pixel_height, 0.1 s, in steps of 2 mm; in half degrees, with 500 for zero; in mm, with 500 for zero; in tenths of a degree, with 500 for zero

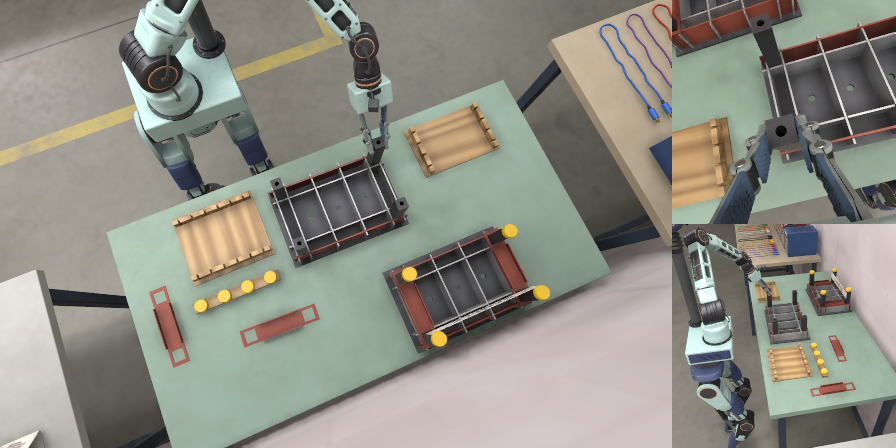R 131 1035 462, 20 85 -49, -93 1 -37, 29. Base. Camera 2031, 2 98 22, 100 -2 0

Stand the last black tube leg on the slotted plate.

R376145489500500500471 B500500500
